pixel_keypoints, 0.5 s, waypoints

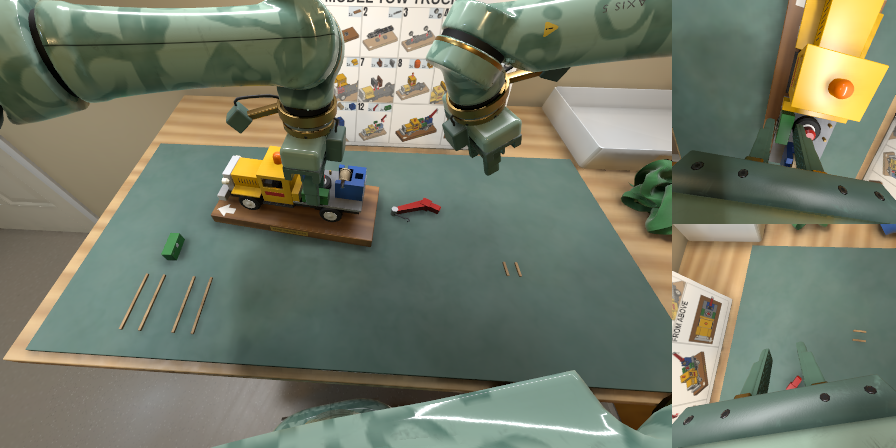R 245 -109 455, 49 37 79, 29 79 -55, 35. L -33 -55 440, 0 58 82, 18 -80 57, 27. Base. Head -10 55. Camera 436, 0 -57 -82

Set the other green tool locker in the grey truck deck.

R640324501 L469327447480420457473449462 B500500500
